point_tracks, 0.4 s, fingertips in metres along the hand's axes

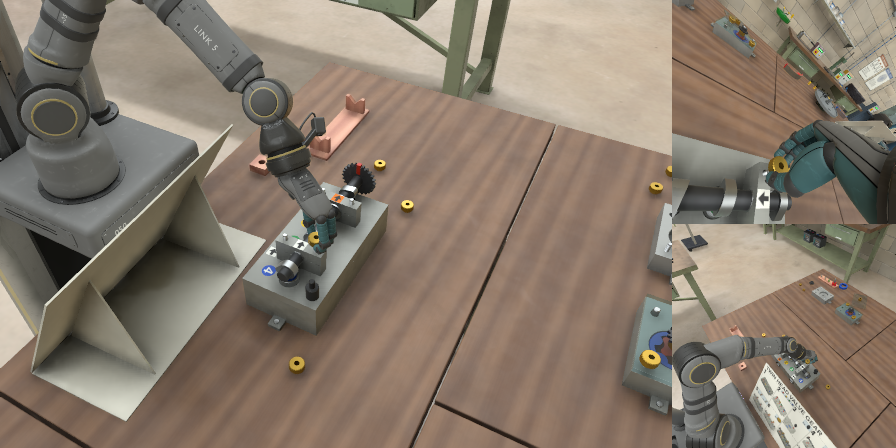R -29 20 893, -1 71 70, 54 60 -60, 18, tips 13 24 104, 18 54 105, 3 55 105. Base. Camera 1635, 0 -71 -70
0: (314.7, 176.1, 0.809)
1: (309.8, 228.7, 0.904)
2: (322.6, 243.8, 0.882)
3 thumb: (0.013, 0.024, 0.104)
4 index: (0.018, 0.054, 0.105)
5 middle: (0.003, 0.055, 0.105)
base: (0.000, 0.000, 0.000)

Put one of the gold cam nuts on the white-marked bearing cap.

0: (312.9, 177.3, 0.814)
1: (311.3, 232.9, 0.904)
2: (319.1, 242.0, 0.890)
3 thumb: (0.015, 0.034, 0.102)
4 index: (0.018, 0.047, 0.103)
5 middle: (0.004, 0.052, 0.104)
